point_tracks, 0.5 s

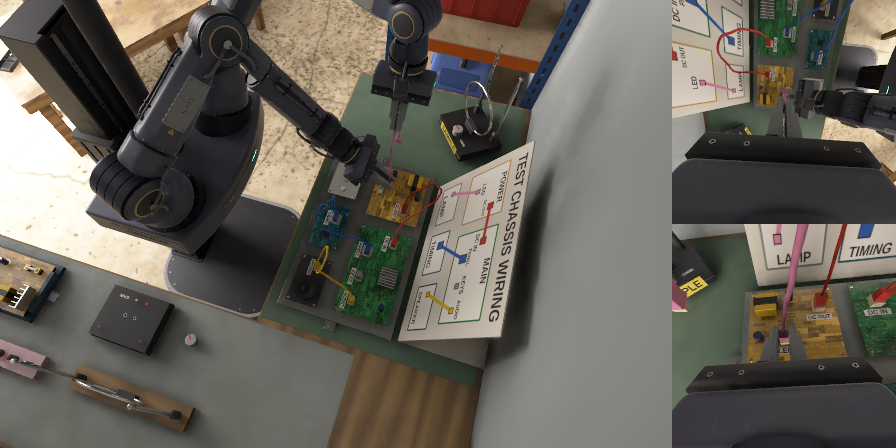R 134 -107 1149, 73 50 46, -32 85 -41, 13. L 123 -204 918, -3 61 79, -95 -27 17, 2. Base. Camera 1029, -3 -44 -90
0: (353.8, 154.2, 1.093)
1: (389.2, 175.7, 1.155)
2: (385.7, 186.2, 1.142)
10: (404.8, 70.6, 0.823)
11: (390.2, 121.2, 0.919)
12: (400.8, 123.7, 0.916)
base: (0.000, 0.000, 0.000)

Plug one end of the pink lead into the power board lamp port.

0: (354.7, 154.5, 1.092)
1: (388.8, 178.3, 1.154)
2: (386.7, 184.7, 1.145)
10: (406.0, 71.0, 0.824)
11: (391.8, 121.6, 0.920)
12: (401.3, 123.9, 0.917)
